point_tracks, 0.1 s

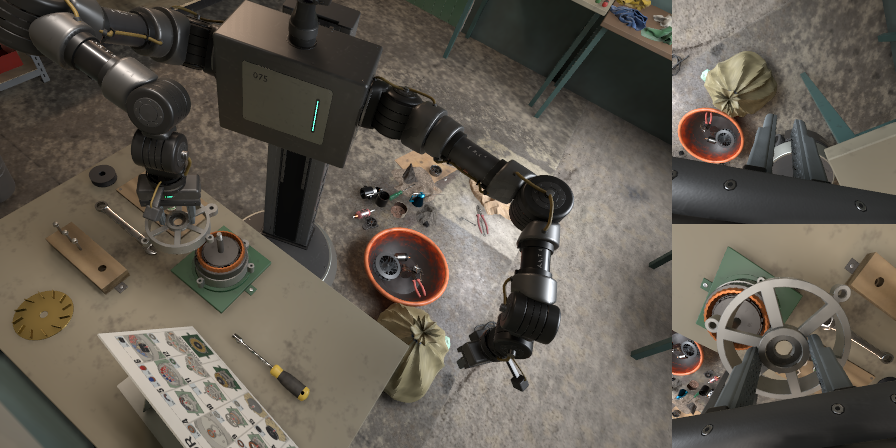R -345 -13 842, -19 56 81, -97 3 -25, 49. L 319 338 948, -19 56 81, -95 11 -30, 17. Base. Camera 973, 18 -55 -81
0: (167.6, 181.4, 0.745)
1: (193.0, 216.7, 0.851)
2: (159.0, 217.5, 0.834)
10: (490.8, 346.7, 0.851)
11: (459.0, 362.9, 0.943)
12: (471.7, 359.7, 0.954)
base: (0.000, 0.000, 0.000)

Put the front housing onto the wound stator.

0: (194.6, 179.5, 0.745)
1: (214.3, 213.4, 0.852)
2: (185.9, 217.4, 0.832)
10: (490.9, 346.5, 0.851)
11: (459.1, 362.8, 0.943)
12: (471.8, 359.6, 0.954)
